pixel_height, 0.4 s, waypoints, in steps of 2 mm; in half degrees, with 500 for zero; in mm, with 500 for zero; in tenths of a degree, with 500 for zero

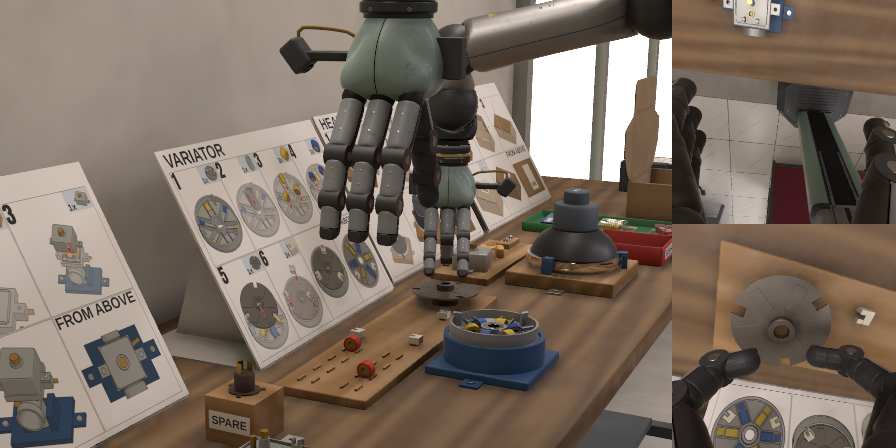R 164 375 1504, -1 100 -3, -11 -3 -99, 33, tips 0 -27 129, 23 101 130, 0 24 130, -23 102 130. L 48 157 821, 0 100 0, 42 0 91, 126, tips 0 76 145, 23 -74 147, 0 -74 147, -23 -74 147. Base. Camera 1309, 0 21 98, 100 0 0

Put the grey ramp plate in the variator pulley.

R445263466501500500499t500501500i500501498m500500500r500501500 L395203576500500500500 B500500500
